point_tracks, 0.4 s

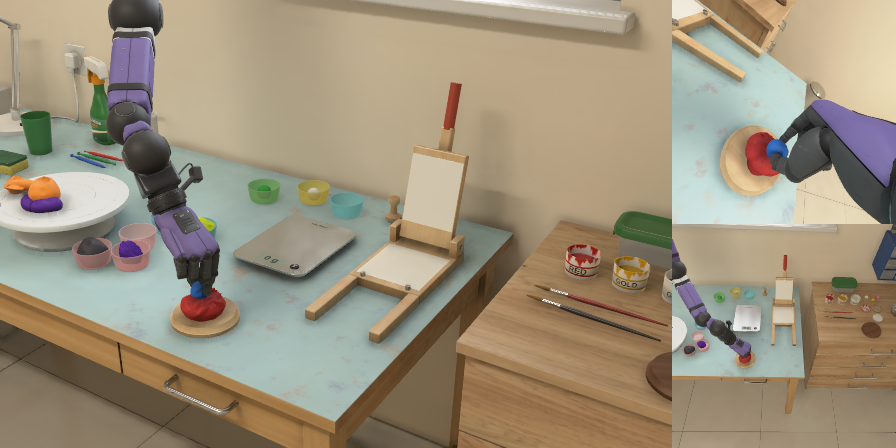R -230 101 1369, -6 88 48, 72 37 -59, 3, tips 16 32 122, 16 66 122, 6 34 79, -8 29 71, -17 31 63. Base. Camera 773, 1 -90 -44
0: (197.3, 220.3, 1.312)
1: (194.6, 279.9, 1.375)
2: (203.1, 285.5, 1.362)
3: (0.016, 0.032, 0.122)
4: (0.016, 0.066, 0.122)
5: (0.006, 0.034, 0.079)
6: (-0.008, 0.029, 0.071)
7: (-0.017, 0.031, 0.063)
base: (0.000, 0.000, 0.000)

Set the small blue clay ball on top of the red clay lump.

0: (197.4, 220.8, 1.312)
1: (193.1, 279.3, 1.379)
2: (204.9, 287.1, 1.360)
3: (0.015, 0.024, 0.122)
4: (0.016, 0.072, 0.123)
5: (0.006, 0.035, 0.082)
6: (-0.008, 0.031, 0.074)
7: (-0.017, 0.031, 0.067)
